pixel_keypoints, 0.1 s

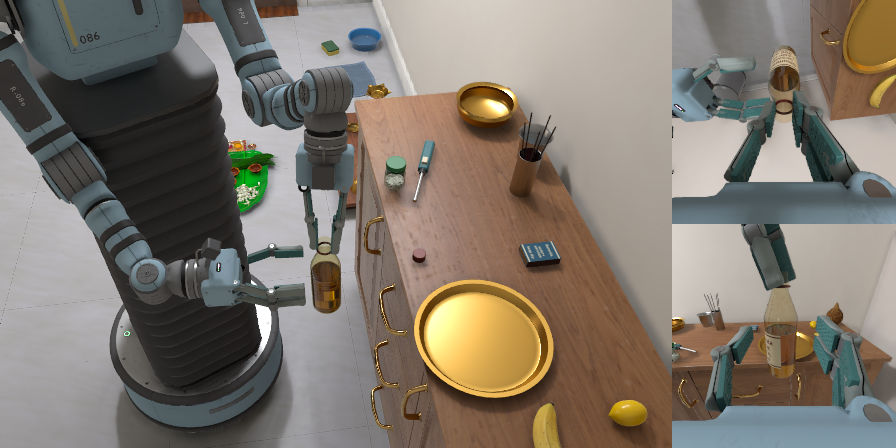R -66 79 1013, 100 -6 4, 7 74 -67, 76. L -17 21 973, -1 90 43, 100 4 -5, 21. Camera 1022, 0 -68 -74

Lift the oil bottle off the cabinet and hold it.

R397576500469536501472605501 L483415494493524494470522494
